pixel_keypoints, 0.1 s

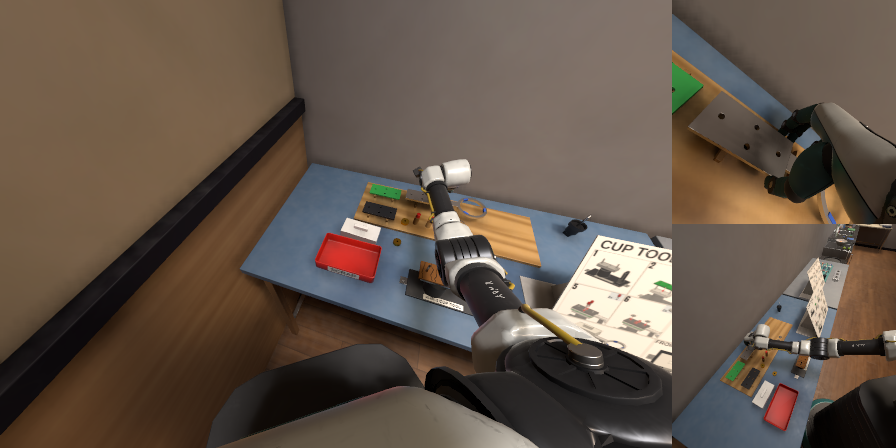R 377 -95 881, 7 66 75, 33 -72 61, 50, tips 15 14 124, 24 79 126, 6 79 126, -10 43 56, -22 42 51. Base. Head -15 50. Camera 663, 0 -64 -77

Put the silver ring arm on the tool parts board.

R605426511596472517597458505t502530493i499485497m500485496r500499500l500500500 B500500500
